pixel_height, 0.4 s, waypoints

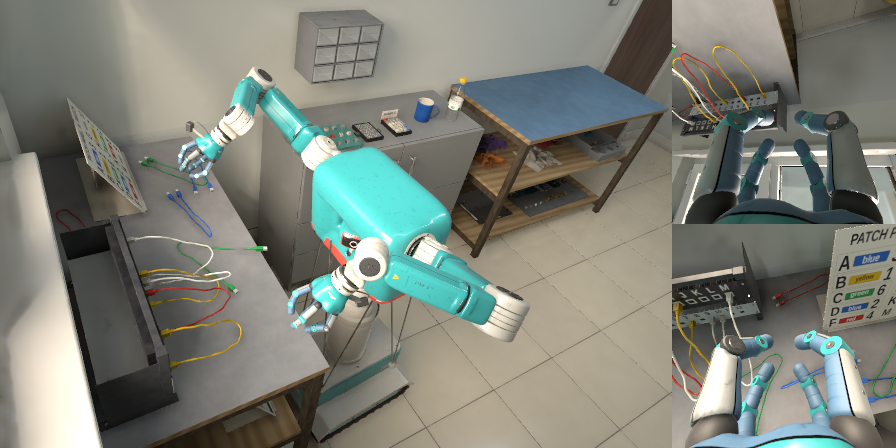R -315 876 1179, -66 71 -24, 25 52 82, 36, tips 0 -25 123, 24 0 123, 0 25 123, -25 0 123. L 46 838 640, -56 82 -13, 73 42 -54, 36, tips 0 25 123, 24 0 123, 0 -24 123, -25 0 123. Base. Camera 1164, 10 66 75, 99 -14 0

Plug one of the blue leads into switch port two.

R177166227502557491499i500500500m500500500r500500500 L300318325500500500499i500500500m500501500r501500500 B500500500
